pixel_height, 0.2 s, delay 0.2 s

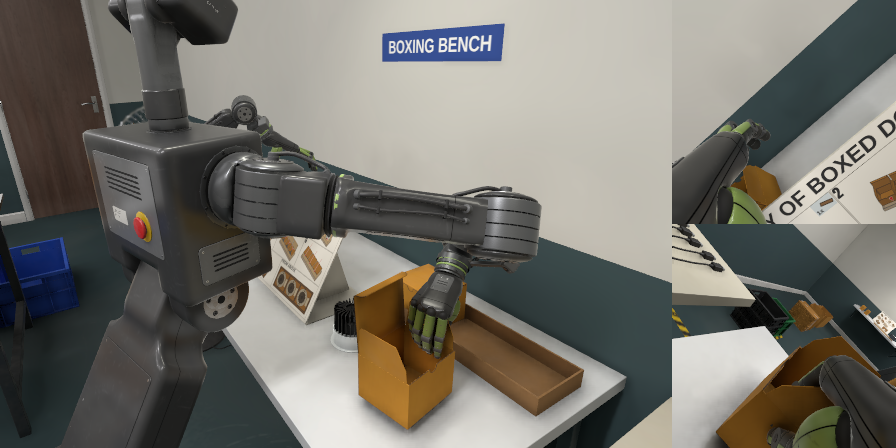R 170 521 701, -15 97 -18, -52 -24 -82, 0, tips 16 41 123, 21 54 126, 4 50 125, -13 47 121, -27 49 110. L -148 331 1258, 0 100 0, -89 0 -45, 96, tips 15 36 106, 21 -130 106, 4 -130 108, -12 -131 105, -30 -124 85. Base. Camera 613, -1 36 93, 100 3 0

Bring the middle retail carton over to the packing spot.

R434355074500500500500t498528486i498480491m501491494r501497499l500501500 L287176283500500500500t500500499i500499499m500500500r500500500l500499498 B500500500
